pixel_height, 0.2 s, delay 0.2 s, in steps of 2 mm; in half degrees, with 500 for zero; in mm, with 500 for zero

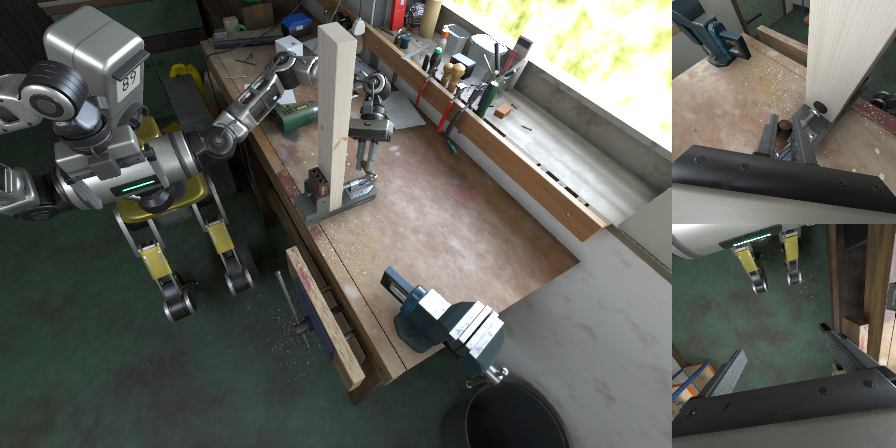R -371 481 394, 0 100 0, 88 0 47, 110. L 104 615 610, -13 64 -76, -86 31 41, 18. Camera 1632, 4 83 56, 100 -5 0

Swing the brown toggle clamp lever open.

R130189576 L377156515492457542482
